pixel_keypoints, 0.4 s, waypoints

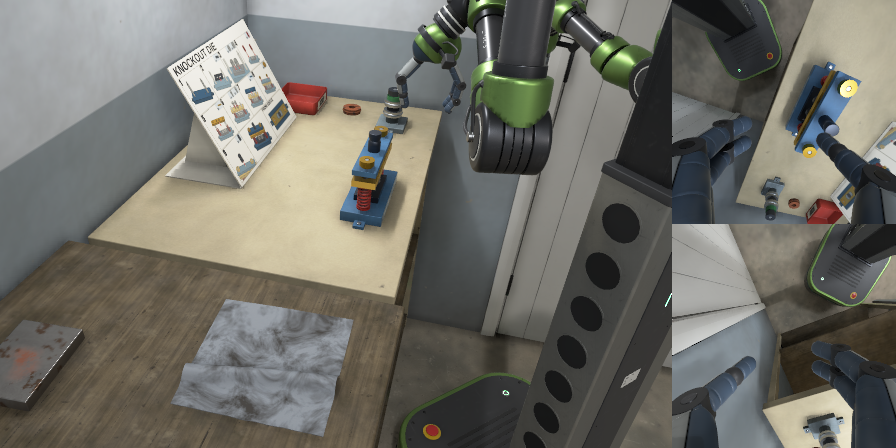R 512 -359 1468, -4 83 56, -50 47 -73, 60, tips 0 -39 145, 12 38 146, -12 38 146. L 181 -242 1130, -7 79 61, -100 -3 -7, 70, tips 0 44 145, 12 -42 147, -12 -43 147. Base. Camera 671, 4 -83 -56

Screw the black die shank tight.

done
